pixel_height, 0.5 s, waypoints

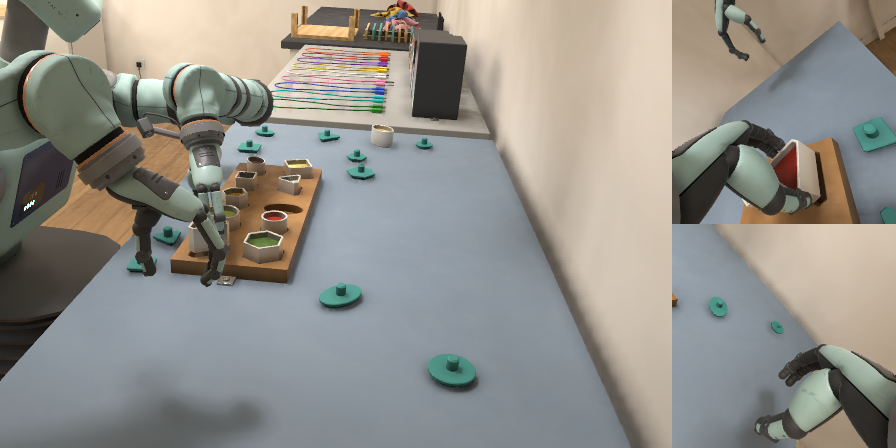R -146 321 564, 0 100 0, 100 0 -9, 49, tips 13 9 105, 17 70 105, 4 71 105. L -174 400 841, 0 100 0, -42 0 91, 46, tips 13 -11 105, 19 -69 105, 3 -69 105. Base. Camera 463, 2 42 91, 100 -5 0

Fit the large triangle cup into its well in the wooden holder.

R178267141500499501501t500499500i500501500m500499500 L205228052500500500485t504462488i499526494m500514497 B500500500
